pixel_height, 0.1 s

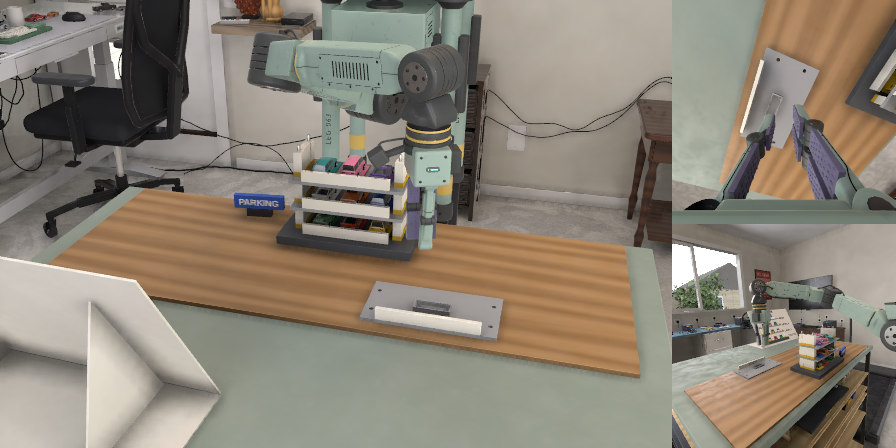R 128 508 990, 0 100 1, -8 -1 100, 22. Base. Camera 646, 0 45 90, 100 1 0

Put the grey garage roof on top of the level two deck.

R426274093499532500500 B500500500
